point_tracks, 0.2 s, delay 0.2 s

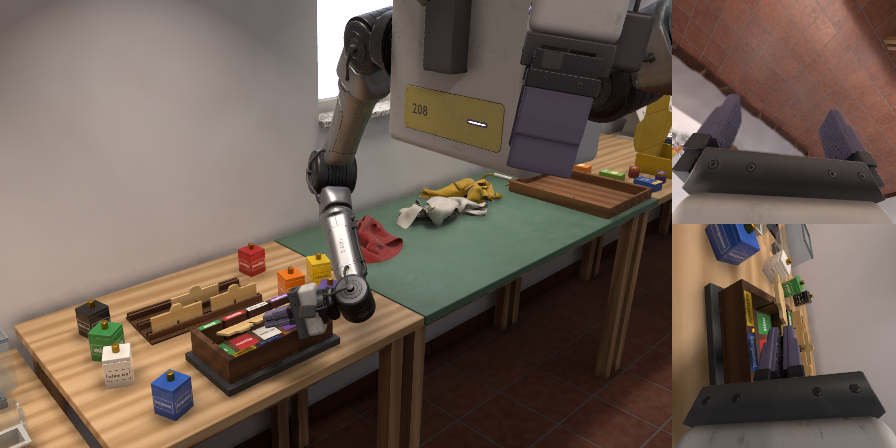R -130 189 1281, -96 24 11, -25 -96 -9, 4. L 142 -56 447, -16 94 28, 26 -24 94, 94. Camera 785, 0 -93 -37
0: (328.0, 304.2, 1.268)
1: (271.7, 323.6, 1.282)
2: (268.6, 312.1, 1.280)
10: (585.7, -40.2, 0.412)
11: (536.2, 134.0, 0.500)
12: (541.7, 153.8, 0.393)

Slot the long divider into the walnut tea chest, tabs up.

0: (317.6, 284.4, 1.279)
1: (266.5, 314.5, 1.289)
2: (262.5, 305.4, 1.293)
10: (585.6, -40.2, 0.413)
11: (536.1, 134.0, 0.500)
12: (541.8, 153.8, 0.393)
